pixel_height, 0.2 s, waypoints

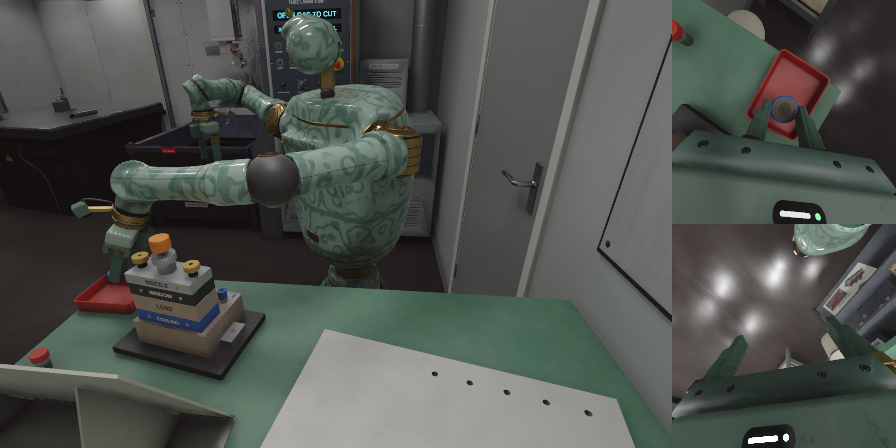R -410 311 1126, 0 100 0, 61 0 -79, 110. L -476 417 643, -41 91 -7, -19 0 98, 34. Base. Camera 497, -1 44 90, 100 2 0

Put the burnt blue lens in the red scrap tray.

R210158186500500500500 L110272072499498501490 B500500499
